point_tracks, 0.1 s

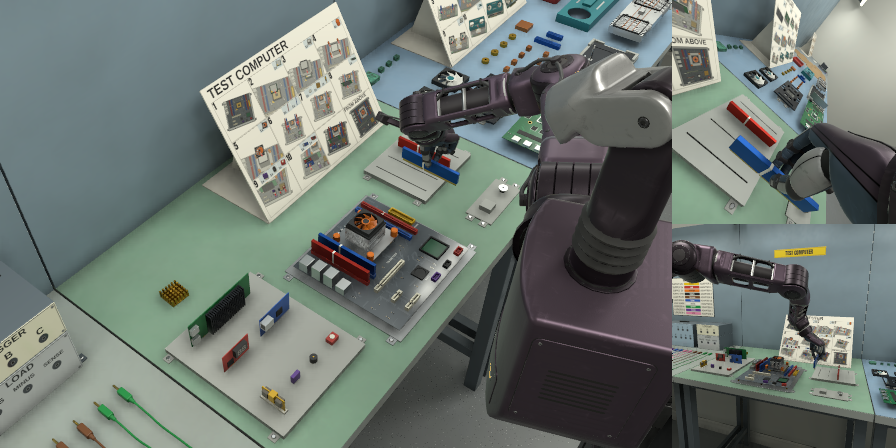R 192 -130 1441, -1 69 72, 61 -57 55, 3, tips 13 31 104, 20 46 105, 6 46 105, -8 35 47, -18 35 43. Base. Camera 1043, 0 -70 -72
0: (436.3, 111.0, 1.355)
1: (426.9, 161.7, 1.435)
2: (432.9, 155.9, 1.448)
3: (0.013, 0.031, 0.104)
4: (0.020, 0.046, 0.105)
5: (0.006, 0.046, 0.105)
6: (-0.008, 0.035, 0.047)
7: (-0.018, 0.035, 0.043)
base: (0.000, 0.000, 0.000)

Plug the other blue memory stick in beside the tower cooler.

0: (436.7, 110.5, 1.363)
1: (427.6, 160.9, 1.443)
2: (432.9, 155.7, 1.455)
3: (0.014, 0.043, 0.100)
4: (0.019, 0.041, 0.104)
5: (0.005, 0.040, 0.103)
7: (-0.018, 0.034, 0.043)
base: (0.006, 0.017, 0.000)
